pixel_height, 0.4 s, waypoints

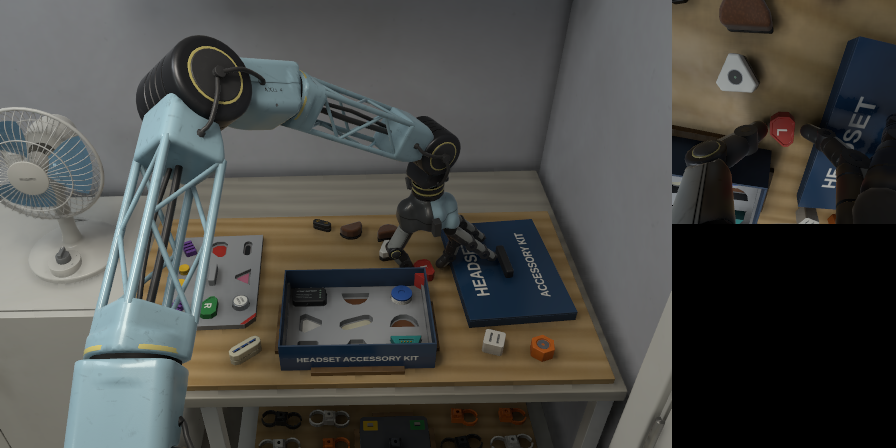R 153 899 991, 3 100 1, 98 -3 20, 44, tips 0 -34 176, 30 126 155, 0 33 178, -30 126 155. Base. Camera 943, -2 63 78, 100 3 0

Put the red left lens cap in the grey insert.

R424262043500500500484t500508500i500499501m500492500r500501499 B500500500
